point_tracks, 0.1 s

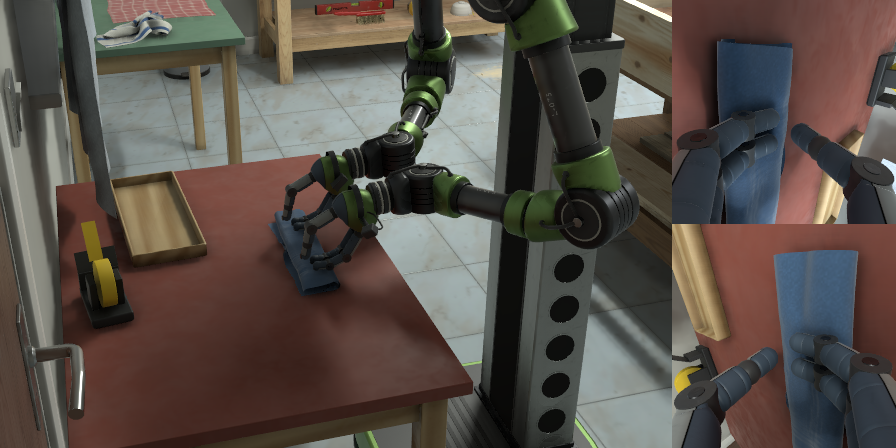R -82 -12 1874, -68 72 17, 69 54 48, 9, tips 0 -14 145, 12 13 146, -12 13 146. L -41 58 1737, -68 72 17, -69 -54 -48, 9, tips 0 14 146, 12 -12 146, -12 -12 146. Base. Camera 1650, -1 -89 -46
0: (334.6, 172.2, 1.853)
1: (287.5, 212.8, 1.866)
2: (298.3, 221.0, 1.881)
3: (0.000, -0.014, 0.145)
4: (0.012, 0.013, 0.146)
5: (-0.012, 0.013, 0.146)
10: (357.7, 207.4, 1.717)
11: (306.8, 251.0, 1.730)
12: (318.2, 259.5, 1.744)
13: (0.000, 0.014, 0.146)
14: (0.012, -0.012, 0.146)
15: (-0.012, -0.012, 0.146)
base: (0.000, 0.000, 0.000)

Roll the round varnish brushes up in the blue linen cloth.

0: (316.0, 175.4, 1.846)
1: (268.8, 216.1, 1.859)
2: (280.0, 224.5, 1.873)
3: (0.000, -0.014, 0.146)
4: (0.012, 0.014, 0.146)
10: (337.3, 211.2, 1.709)
11: (286.3, 254.9, 1.722)
12: (298.4, 263.6, 1.737)
13: (0.000, 0.015, 0.145)
14: (0.012, -0.013, 0.146)
15: (-0.012, -0.014, 0.147)
